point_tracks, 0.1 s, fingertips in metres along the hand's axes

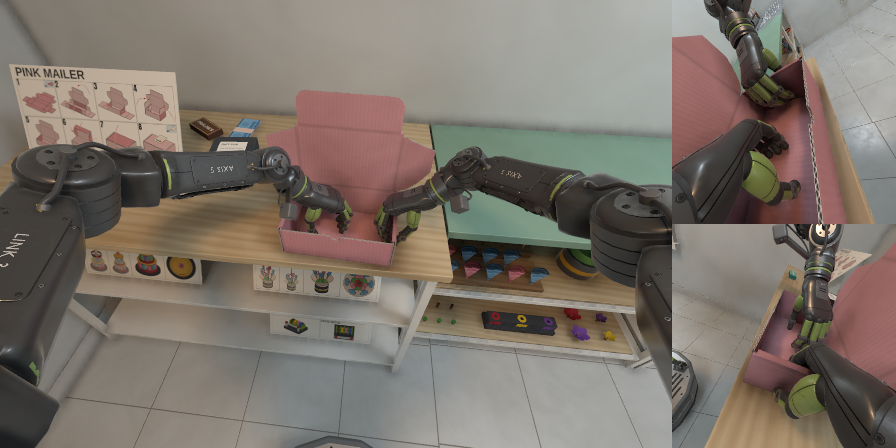R 127 33 708, -13 80 59, -95 -26 14, 5, tips 18 38 122, 21 57 123, 5 59 123, -13 61 121, -27 70 108. L -18 13 736, 1 67 75, -97 18 -15, 48, tips 14 -15 124, 21 -78 126, 4 -77 126, -13 -78 121, -27 -80 109. Base. Head 7 48. Camera 573, 0 -67 -74
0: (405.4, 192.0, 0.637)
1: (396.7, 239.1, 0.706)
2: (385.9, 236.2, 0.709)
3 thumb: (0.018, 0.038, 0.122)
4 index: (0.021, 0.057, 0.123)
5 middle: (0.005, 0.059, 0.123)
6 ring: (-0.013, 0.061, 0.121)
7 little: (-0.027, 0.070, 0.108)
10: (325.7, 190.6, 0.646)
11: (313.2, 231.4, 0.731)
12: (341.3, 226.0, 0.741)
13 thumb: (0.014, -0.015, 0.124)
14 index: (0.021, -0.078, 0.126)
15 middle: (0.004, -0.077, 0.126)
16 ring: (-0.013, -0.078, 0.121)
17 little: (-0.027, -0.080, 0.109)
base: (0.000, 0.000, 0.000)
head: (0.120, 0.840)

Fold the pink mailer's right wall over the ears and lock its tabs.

0: (408.4, 186.9, 0.636)
1: (399.0, 235.6, 0.701)
2: (387.3, 232.0, 0.706)
3 thumb: (0.017, 0.035, 0.122)
4 index: (0.021, 0.059, 0.123)
5 middle: (0.005, 0.061, 0.123)
6 ring: (-0.013, 0.064, 0.121)
7 little: (-0.027, 0.073, 0.108)
10: (325.2, 194.6, 0.655)
11: (312.6, 234.8, 0.739)
12: (341.2, 229.3, 0.749)
13 thumb: (0.018, -0.013, 0.125)
15 middle: (0.004, -0.078, 0.126)
17 little: (-0.027, -0.079, 0.109)
